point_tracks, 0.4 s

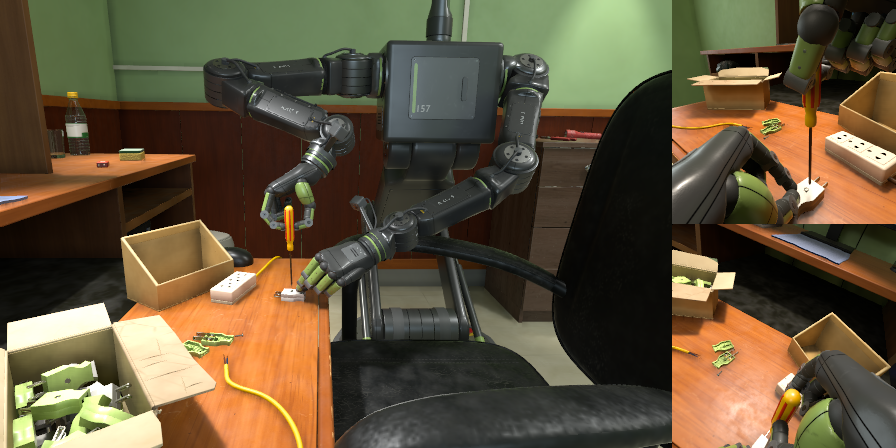R -92 16 785, 2 99 -11, -98 0 -19, 6, tips 17 29 107, 19 55 108, 7 45 64, -10 42 57, -22 41 52. L -63 123 803, -68 67 29, 47 11 87, 0, tips 18 -38 120, 19 -49 124, 6 -45 63, -10 -43 56, -22 -42 51. Camera 342, 1 -97 -24
0: (285.3, 168.5, 0.798)
1: (293.0, 231.5, 0.787)
2: (278.8, 231.6, 0.782)
3: (0.017, 0.029, 0.107)
4: (0.019, 0.055, 0.108)
5: (0.007, 0.045, 0.064)
6: (-0.010, 0.042, 0.057)
7: (-0.022, 0.041, 0.052)
10: (345.7, 246.2, 0.768)
11: (305.0, 287.1, 0.811)
12: (299.3, 287.4, 0.794)
13: (0.018, -0.038, 0.120)
14: (0.019, -0.049, 0.124)
15: (0.006, -0.045, 0.063)
16: (-0.010, -0.043, 0.056)
17: (-0.022, -0.042, 0.051)

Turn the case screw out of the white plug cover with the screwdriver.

0: (284.8, 170.0, 0.796)
1: (290.8, 233.2, 0.785)
2: (280.0, 233.2, 0.782)
3: (0.017, 0.031, 0.105)
4: (0.020, 0.050, 0.105)
6: (-0.011, 0.043, 0.056)
7: (-0.021, 0.041, 0.052)
10: (346.0, 247.1, 0.768)
11: (305.4, 288.1, 0.811)
12: (299.7, 288.4, 0.794)
13: (0.016, -0.036, 0.121)
14: (0.018, -0.045, 0.122)
15: (0.006, -0.044, 0.064)
16: (-0.011, -0.042, 0.056)
17: (-0.021, -0.041, 0.051)
